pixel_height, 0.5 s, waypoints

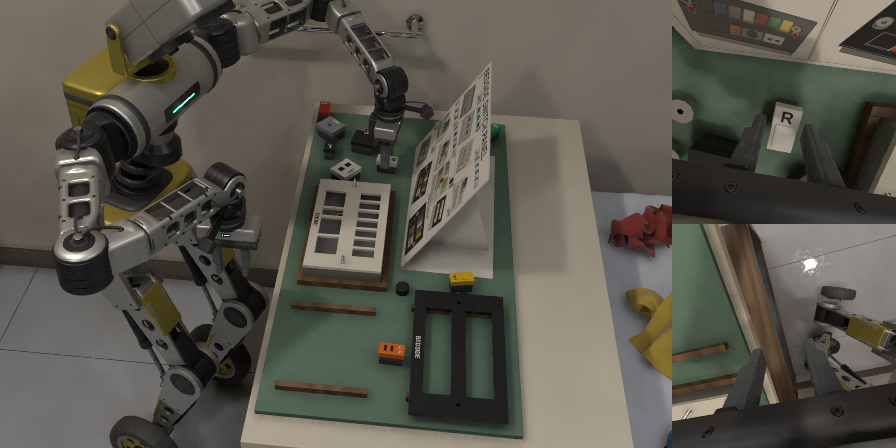R -188 1181 1175, 0 100 0, -99 0 12, 40. L 131 1259 1621, 0 100 0, -25 0 -97, 38. Base. Camera 1311, 1 67 74, 100 -1 0

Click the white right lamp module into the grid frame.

R232266130 L386156052500500500462 B500500500
